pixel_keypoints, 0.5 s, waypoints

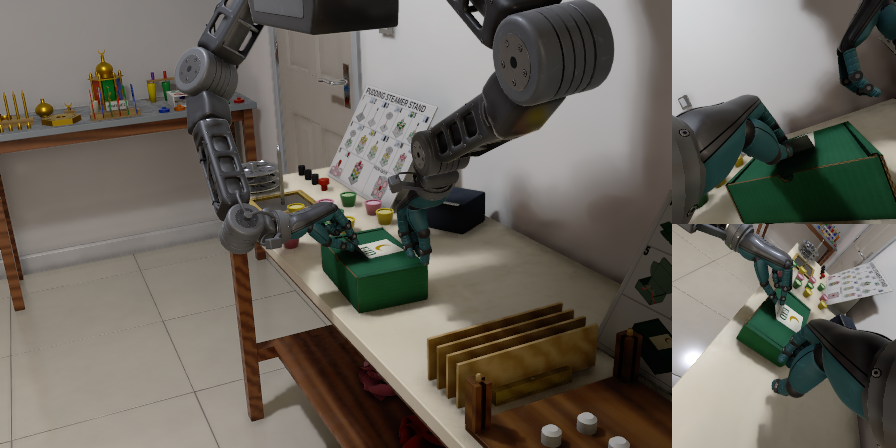R 145 52 1270, 15 95 27, -31 -22 93, 28, tips 15 25 125, 21 68 126, 4 68 125, -12 69 122. L 30 37 1418, 71 57 40, -55 82 -20, 0, tips 15 -41 124, 17 -52 126, 6 -45 65, -10 -43 57. Base. Camera 1427, -5 -94 -35

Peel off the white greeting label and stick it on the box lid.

R559433547576529554567520548t500500500i500499500m500500500r500500500 L470471504511532502518519502t501494498i501506498m500500500r500500499 B500500500
